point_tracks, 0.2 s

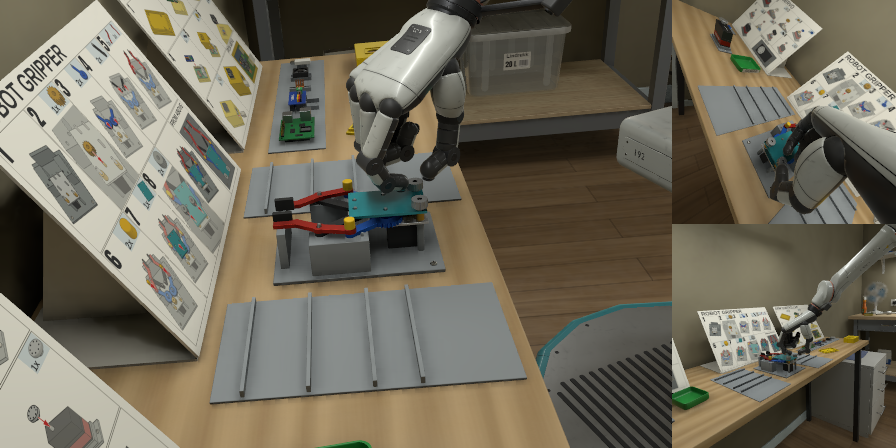R 90 -46 845, 6 88 48, -82 32 -47, 9, tips 24 45 154, 25 89 157, 9 62 105, -14 57 93, -30 56 84. Camera 1255, -9 -86 -50
0: (410.8, 84.8, 0.788)
1: (421.9, 180.4, 0.852)
2: (402.6, 187.7, 0.839)
3: (0.024, 0.045, 0.154)
4: (0.025, 0.089, 0.157)
5: (0.009, 0.062, 0.105)
6: (-0.014, 0.057, 0.093)
7: (-0.030, 0.056, 0.084)

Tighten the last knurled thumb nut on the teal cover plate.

0: (410.1, 84.2, 0.789)
1: (419.6, 179.7, 0.854)
2: (403.1, 188.0, 0.837)
3: (0.024, 0.045, 0.155)
5: (0.009, 0.062, 0.106)
